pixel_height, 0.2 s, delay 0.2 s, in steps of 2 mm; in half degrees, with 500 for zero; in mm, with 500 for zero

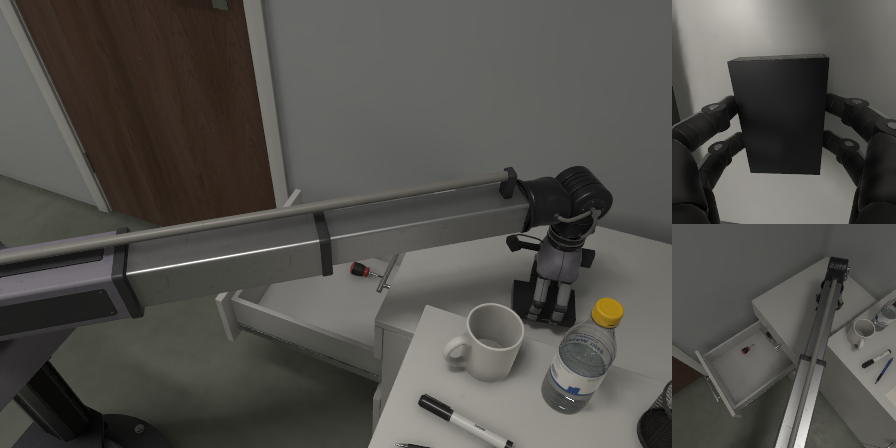R 353 838 609, -2 100 -7, 28 8 96, 66, tips 18 -43 147, 18 39 147, -18 40 146, -18 -42 147. Camera 1485, -3 71 70, 100 4 0

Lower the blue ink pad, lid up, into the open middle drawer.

R498280323501474500486t500508499i500483497m500483497r500521497
